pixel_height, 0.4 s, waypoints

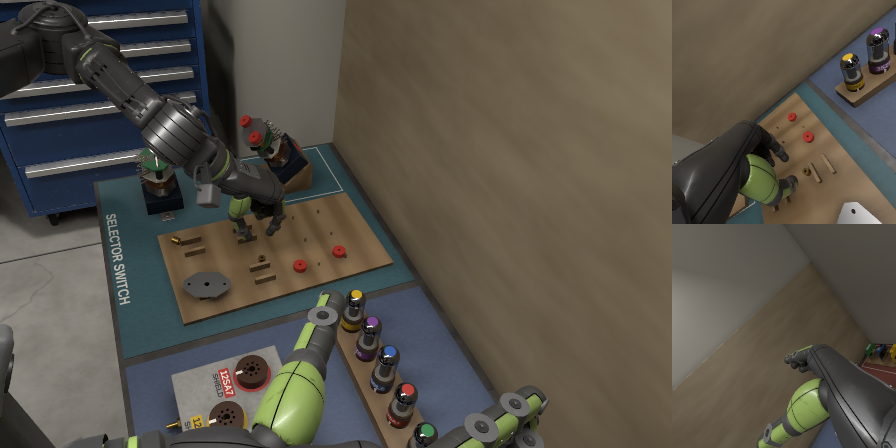R 66 248 161, 56 14 82, 83 -5 -55, 96, tips 15 -12 123, 21 106 124, 4 106 125, -13 107 122, -28 104 102. L -71 608 611, 0 100 1, -93 1 -38, 11, tips 15 -28 124, 15 -65 125, 6 -44 74, -10 -40 66, -22 -39 59. Base. Camera 684, 6 69 72, 100 -9 0

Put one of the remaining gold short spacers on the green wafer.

R416355436500500500500 L261255023499504500501t500500500i499499500m500500499r500500500l501500499
